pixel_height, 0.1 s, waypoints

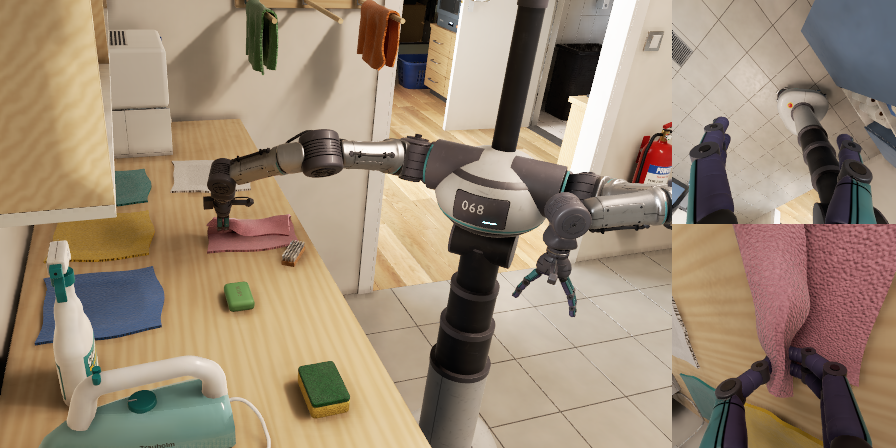R -229 693 1277, -11 89 44, 23 45 -86, 4, tips 0 -10 96, 8 6 95, -8 5 95. L 408 610 896, 0 100 0, -89 0 45, 83, tips 0 50 96, 8 -49 97, -8 -49 97. Camera 740, 3 47 88, 100 -6 0

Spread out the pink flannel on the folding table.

R221226039508498502496t500531473i500477485m500476483 L544300130
